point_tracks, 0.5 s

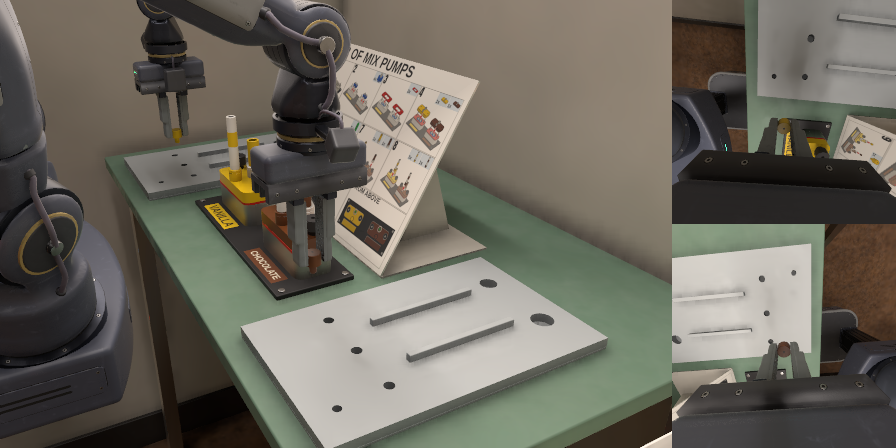R -26 29 689, 1 91 41, -88 20 -42, 17. L -286 -169 1134, 1 91 43, 88 -21 43, 17. Base. Camera 439, -1 -91 -42
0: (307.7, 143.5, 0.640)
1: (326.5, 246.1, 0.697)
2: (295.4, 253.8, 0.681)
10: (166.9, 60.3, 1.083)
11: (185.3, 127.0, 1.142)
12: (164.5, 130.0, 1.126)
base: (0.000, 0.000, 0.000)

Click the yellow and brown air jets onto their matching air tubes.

0: (287.2, 70.2, 0.724)
1: (299.0, 168.0, 0.779)
2: (283.7, 170.8, 0.771)
10: (196.4, 29.7, 1.013)
11: (210.0, 103.0, 1.068)
12: (198.2, 104.7, 1.060)
